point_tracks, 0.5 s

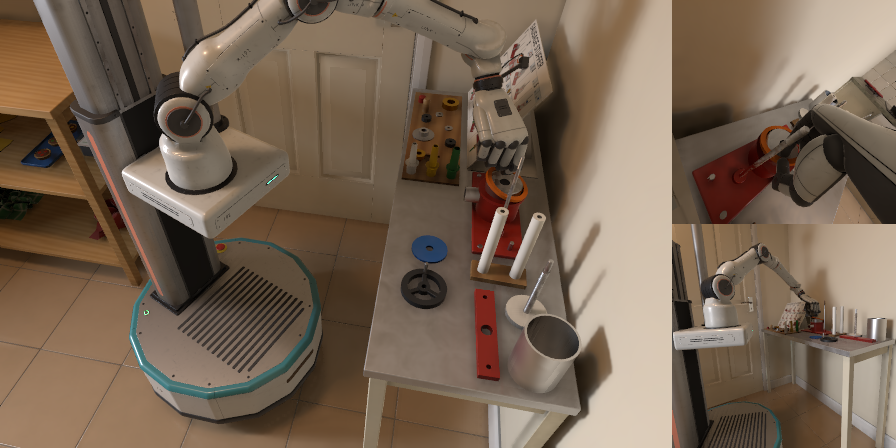R 390 -135 1157, 1 70 71, 30 68 -67, 0, tips 25 52 155, 26 78 158, 9 64 89, -14 61 80, -31 59 72. Base. Camera 1594, -1 -70 -71
0: (507.5, 126.0, 1.071)
1: (493.0, 165.2, 1.163)
2: (497.3, 170.2, 1.150)
3: (0.025, 0.052, 0.155)
4: (0.026, 0.078, 0.158)
5: (0.009, 0.064, 0.089)
6: (-0.014, 0.061, 0.080)
7: (-0.031, 0.059, 0.072)
base: (0.000, 0.000, 0.000)

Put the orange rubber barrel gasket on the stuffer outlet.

0: (504.0, 127.7, 1.084)
1: (489.9, 166.3, 1.177)
2: (494.2, 171.3, 1.163)
4: (0.026, 0.077, 0.157)
6: (-0.014, 0.062, 0.080)
